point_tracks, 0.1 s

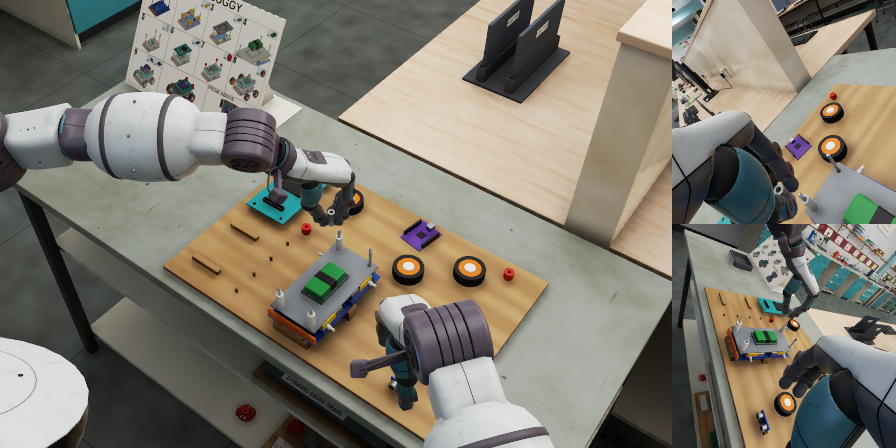R 90 201 1072, 1 69 72, -12 -72 69, 85, tips 21 6 153, 34 110 155, 9 111 155. L -11 -17 1371, 6 65 76, -89 38 -26, 2, tips 22 -46 153, 34 -68 155, 9 -68 154. Base. Camera 1905, 0 -69 -72
0: (403.3, 314.0, 0.985)
1: (405.1, 397.3, 1.036)
2: (392.2, 334.7, 1.108)
3: (0.021, 0.006, 0.153)
4: (0.034, 0.110, 0.155)
5: (0.009, 0.111, 0.155)
10: (324.3, 167.1, 1.280)
11: (323.6, 216.2, 1.368)
12: (334.4, 211.6, 1.374)
13: (0.022, -0.046, 0.153)
14: (0.034, -0.068, 0.155)
15: (0.009, -0.068, 0.154)
base: (0.000, 0.000, 0.000)

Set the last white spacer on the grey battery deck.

0: (402.9, 314.1, 0.985)
1: (404.8, 397.2, 1.036)
2: (391.9, 334.8, 1.108)
3: (0.022, 0.006, 0.153)
4: (0.034, 0.111, 0.154)
5: (0.009, 0.111, 0.154)
10: (350.5, 174.5, 1.253)
11: (349.2, 223.4, 1.342)
12: (359.4, 219.5, 1.346)
13: (0.021, -0.053, 0.151)
14: (0.033, -0.064, 0.153)
15: (0.009, -0.064, 0.153)
